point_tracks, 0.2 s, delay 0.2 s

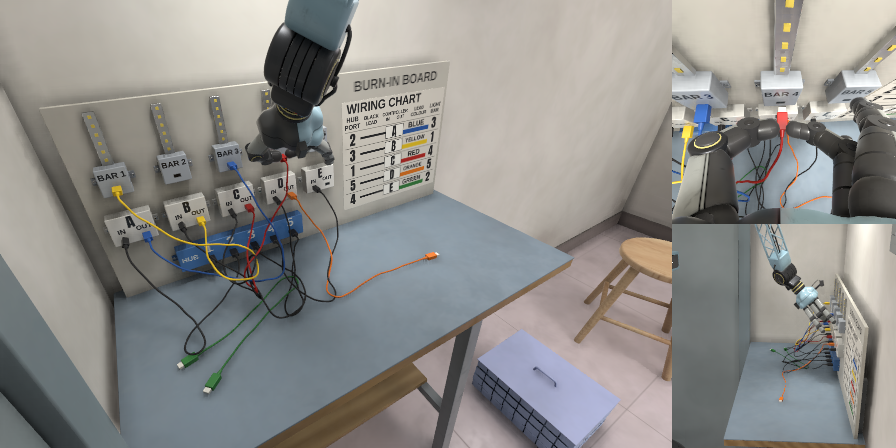R -110 -144 720, -24 26 94, 91 -28 31, 7, tips 0 -18 159, 30 95 176, 0 12 161, -30 94 177. Camera 505, -3 -86 -51
0: (289.1, 125.0, 0.607)
1: (276.8, 156.4, 0.715)
2: (288.9, 153.6, 0.724)
3: (0.000, -0.018, 0.159)
4: (0.030, 0.095, 0.176)
5: (0.000, 0.012, 0.161)
6: (-0.030, 0.094, 0.177)

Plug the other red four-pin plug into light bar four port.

0: (287.5, 121.3, 0.614)
1: (276.4, 155.0, 0.721)
2: (285.5, 153.3, 0.728)
3: (0.000, -0.005, 0.152)
4: (0.030, 0.094, 0.176)
5: (0.000, -0.005, 0.150)
6: (-0.030, 0.094, 0.176)
